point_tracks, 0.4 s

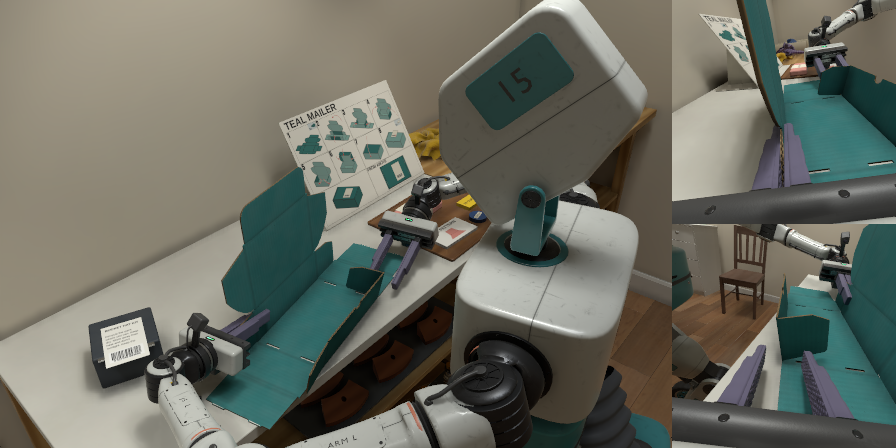R 103 119 1265, -45 75 -48, -86 -23 45, 49. L -148 184 1157, 50 -28 82, 86 23 -45, 2. Base. Camera 1606, -5 -85 -52
0: (403.8, 235.7, 1.323)
1: (396.8, 281.9, 1.250)
2: (368.2, 273.3, 1.281)
10: (221.0, 341.6, 1.059)
11: (265.4, 316.6, 1.152)
12: (256.3, 313.3, 1.162)
base: (0.000, 0.000, 0.000)

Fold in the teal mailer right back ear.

0: (385.8, 217.0, 1.378)
1: (382.6, 262.5, 1.303)
2: (347.6, 252.5, 1.344)
10: (220.2, 343.6, 1.060)
11: (264.1, 318.4, 1.154)
12: (256.0, 315.4, 1.163)
